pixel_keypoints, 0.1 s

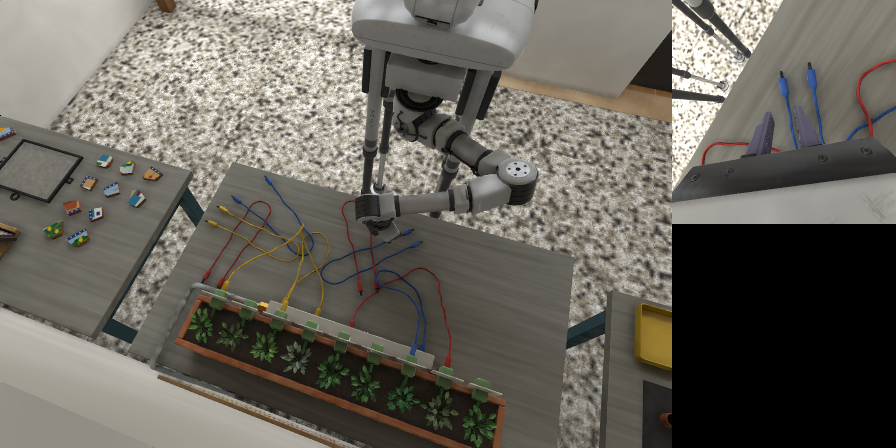R 172 19 1238, 41 25 88, 43 79 -43, 30. Base. Camera 1169, -3 -46 -89

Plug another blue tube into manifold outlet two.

R547492504554498504563518504 B500500500
